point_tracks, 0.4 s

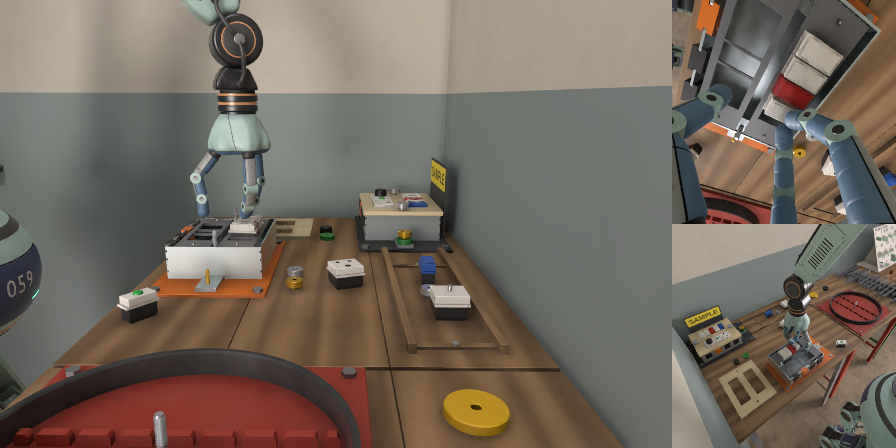R -149 -25 810, 0 97 25, 100 0 0, 37, tips 0 -61 146, 8 5 146, -8 5 146. Base. Camera 271, 0 -97 -24
0: (238.2, 131.4, 0.780)
1: (223.6, 207.5, 0.810)
2: (259.4, 207.6, 0.810)
3: (0.000, -0.061, 0.146)
4: (0.008, 0.005, 0.146)
5: (-0.008, 0.005, 0.146)
base: (0.000, 0.000, 0.000)

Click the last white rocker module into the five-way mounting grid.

0: (236.0, 146.7, 0.786)
1: (221.2, 221.7, 0.816)
2: (257.0, 221.9, 0.816)
4: (0.009, 0.005, 0.147)
5: (-0.009, 0.005, 0.147)
